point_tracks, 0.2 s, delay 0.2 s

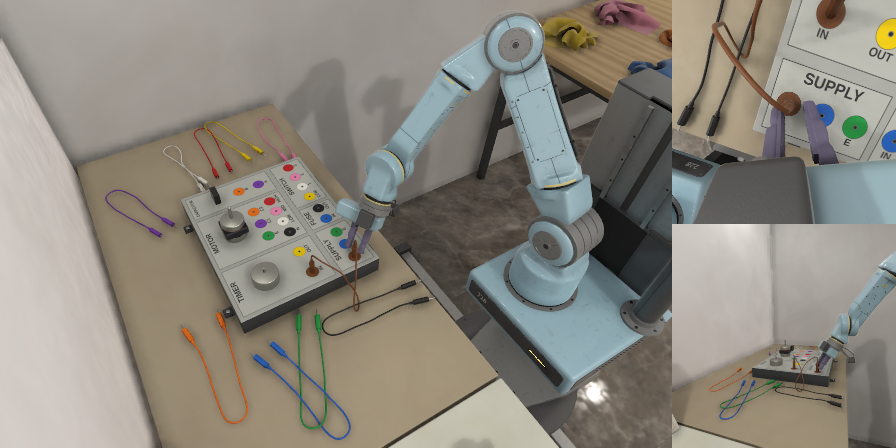R 53 51 1091, -31 89 34, -86 -42 30, 20. Base. Camera 918, -2 -67 -74
0: (376.8, 197.3, 1.050)
1: (366.4, 249.7, 1.085)
2: (350.8, 242.0, 1.097)
base: (0.000, 0.000, 0.000)

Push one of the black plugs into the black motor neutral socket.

0: (380.3, 186.8, 1.024)
1: (373.3, 240.6, 1.066)
2: (353.5, 230.9, 1.082)
